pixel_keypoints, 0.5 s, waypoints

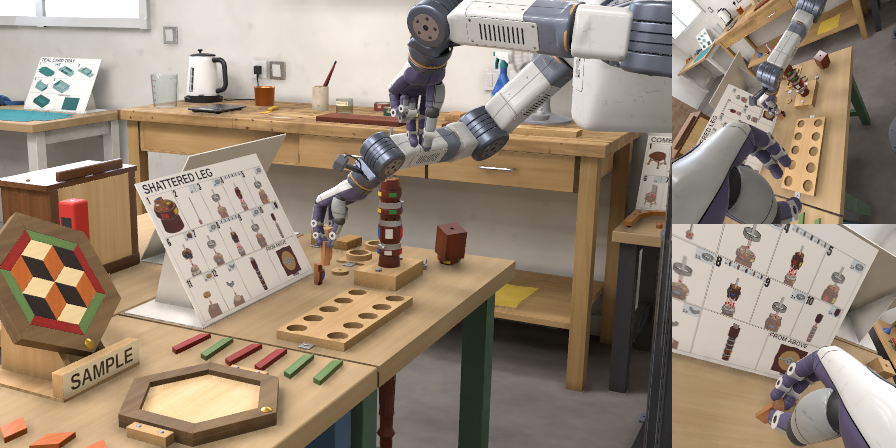R -19 34 1967, -14 99 10, -72 -17 67, 7, tips 16 36 125, 24 58 125, 6 56 126, -10 42 56, -22 42 51. L 141 -134 1503, -1 97 23, 18 23 -96, 31, tips 13 -24 124, 21 -74 125, 4 -67 125, -10 -42 57, -22 -41 51. Base. Camera 587, 0 -97 -23

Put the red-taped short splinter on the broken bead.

R501340500503426502494425496t500510497i499495498m500495498r500500500l501500501 L589261500592377499582369502t500500500i500500500m500500500r500499500l501500501 B500500500
